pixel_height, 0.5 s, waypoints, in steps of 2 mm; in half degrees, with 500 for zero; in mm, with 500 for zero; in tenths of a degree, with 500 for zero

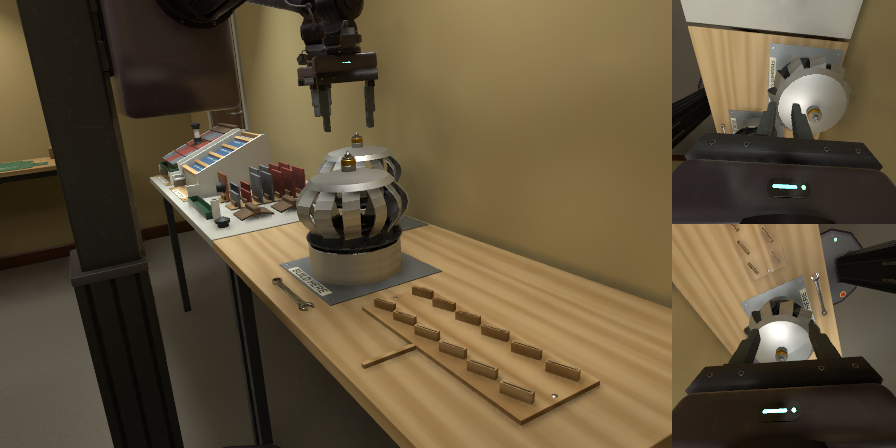R 16 87 933, 0 100 1, -98 0 -18, 70. L -45 95 1394, 0 100 -1, 89 0 46, 22. Base. Camera 1183, -2 29 96, 100 8 0

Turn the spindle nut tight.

done
